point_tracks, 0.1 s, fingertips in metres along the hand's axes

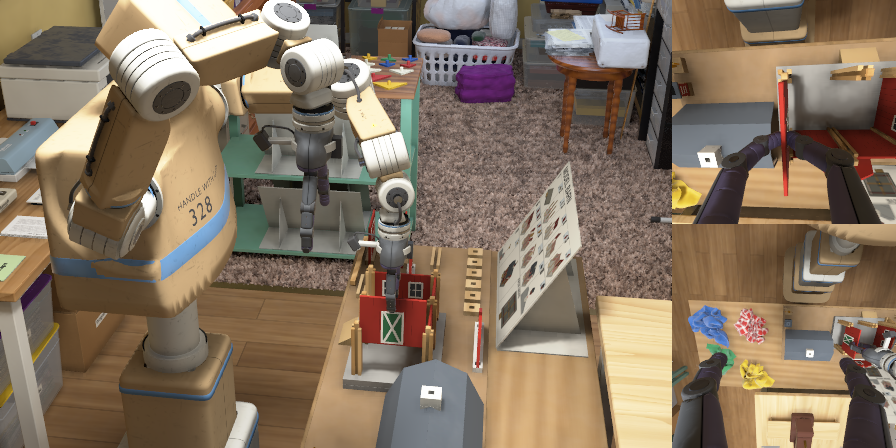R -29 -8 1416, 1 89 46, 16 -46 87, 126, tips 0 -74 146, 0 74 147. L 108 154 1824, 1 91 41, 16 -41 90, 0, tips 0 9 145, 0 -6 146. Base. Camera 1181, -1 -89 -46
0: (313.3, 143.2, 1.361)
1: (306.1, 241.2, 1.352)
2: (323.6, 196.5, 1.480)
3 thumb: (0.000, -0.074, 0.146)
4 index: (0.000, 0.074, 0.147)
10: (392.7, 246.7, 1.774)
11: (392.0, 300.7, 1.833)
12: (390.9, 305.7, 1.815)
13 thumb: (0.000, 0.009, 0.145)
14 index: (0.000, -0.006, 0.146)
base: (0.000, 0.000, 0.000)

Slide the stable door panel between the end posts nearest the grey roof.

0: (313.2, 143.0, 1.361)
1: (306.0, 241.0, 1.352)
2: (323.5, 196.4, 1.480)
10: (392.4, 259.0, 1.787)
11: (391.9, 312.4, 1.845)
12: (390.8, 317.6, 1.826)
13 thumb: (0.000, -0.013, 0.133)
14 index: (0.000, 0.026, 0.125)
